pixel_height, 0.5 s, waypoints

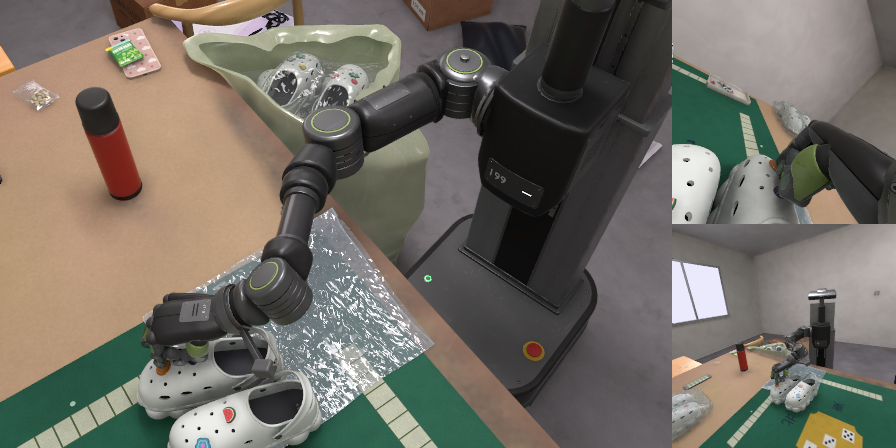R -233 884 424, -35 93 -12, -94 -35 5, 0, tips 23 46 76, 21 53 110, 6 50 71, -12 46 64, -27 44 58. Camera 982, 0 80 60, 100 -1 0

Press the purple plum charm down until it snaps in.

R165362087t500500500i500500500m500500500r500500500l499500501
